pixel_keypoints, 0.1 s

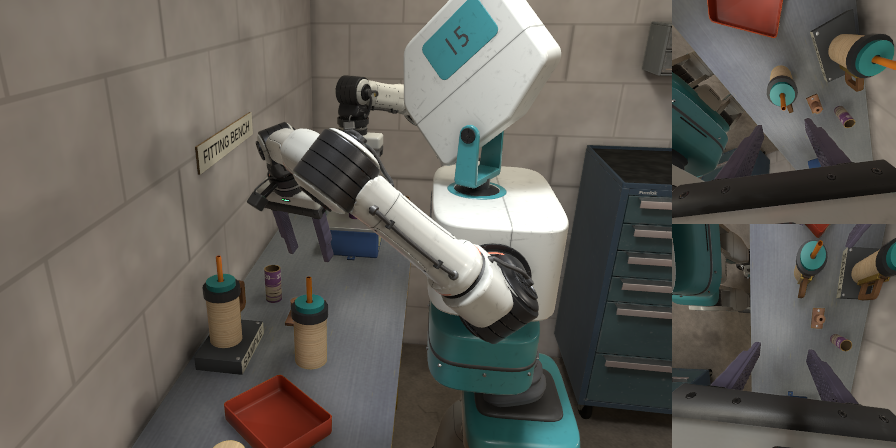R 38 -45 1282, 0 93 38, -97 -10 24, 80. L -53 53 1120, 18 74 65, -88 -17 44, 72. Base. Camera 748, -1 -92 -39

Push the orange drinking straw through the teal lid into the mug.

R516394500 L459472502453533501492546502 B500500500
